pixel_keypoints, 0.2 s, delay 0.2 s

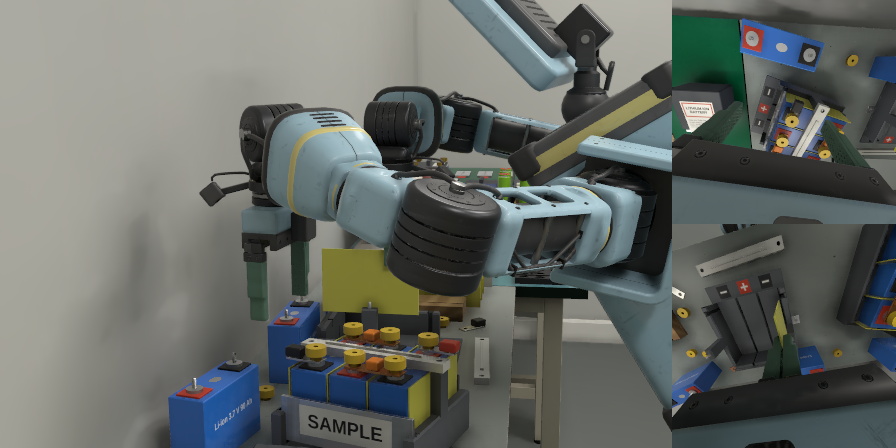R 87 53 1453, 1 98 18, -20 18 -96, 1. L -70 93 1175, 2 98 19, 37 -18 91, 110. Base. Camera 511, -2 -98 -18

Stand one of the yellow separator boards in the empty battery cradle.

R554488507554599506553603509 L441468500 B500500500
